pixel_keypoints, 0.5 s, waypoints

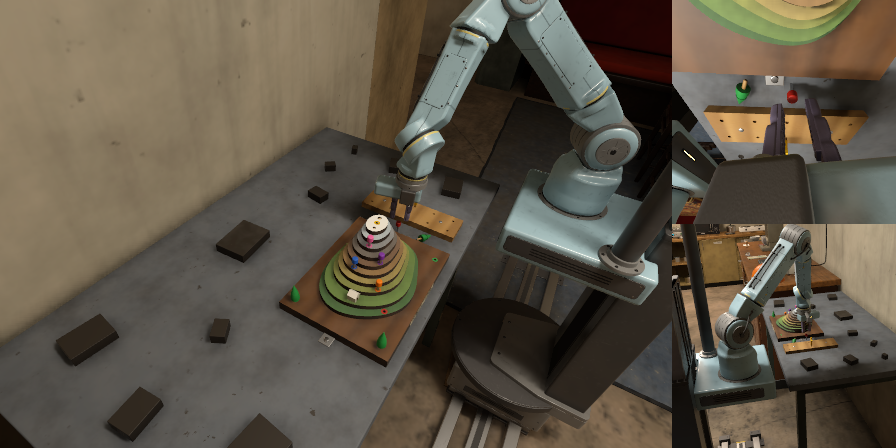R 163 -21 955, -5 77 64, -96 -22 19, 22. Base. Camera 1445, 5 -77 -64

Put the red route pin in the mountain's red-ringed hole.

R574434515574499514556493514
